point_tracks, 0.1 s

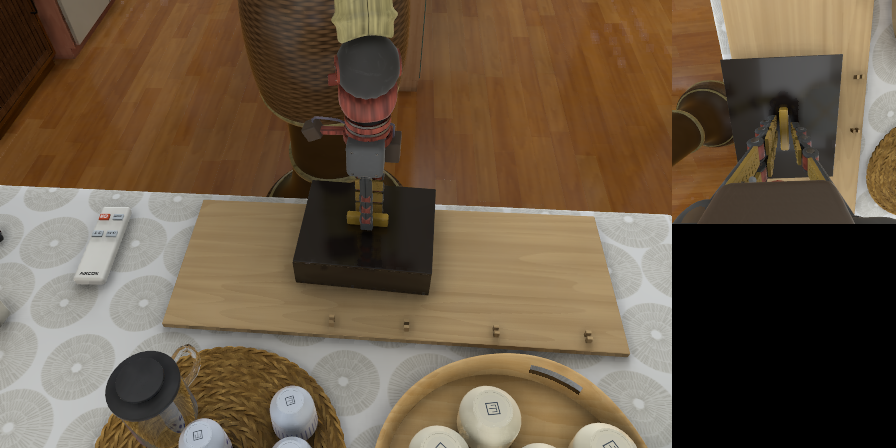R 52 -19 924, 4 65 76, -14 76 -64, 22. Camera 792, -4 -65 -76
0: (366.9, 156.9, 0.833)
1: (368.4, 201.7, 0.937)
2: (365.6, 220.9, 0.910)

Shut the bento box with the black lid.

0: (366.6, 141.7, 0.812)
1: (369.6, 181.3, 0.929)
2: (364.2, 217.9, 0.877)
